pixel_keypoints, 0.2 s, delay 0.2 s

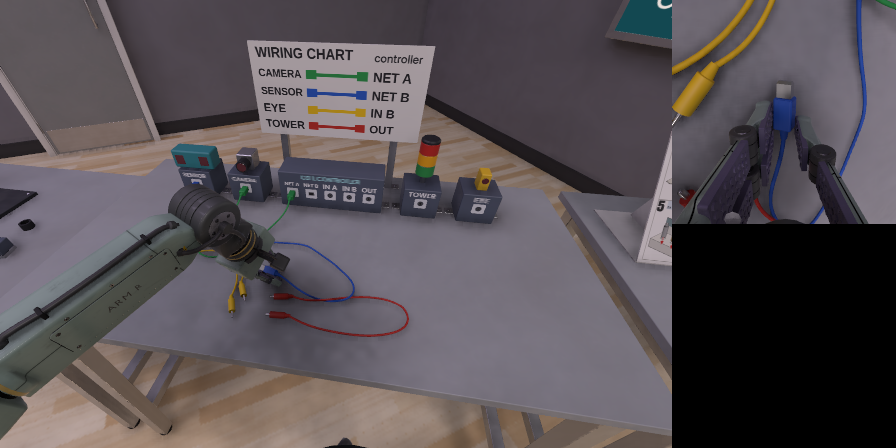R -130 97 626, 19 44 88, 41 -84 34, 18. Base. Camera 505, 0 -76 -65

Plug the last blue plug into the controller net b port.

R412536504433579504441559501 B500500500
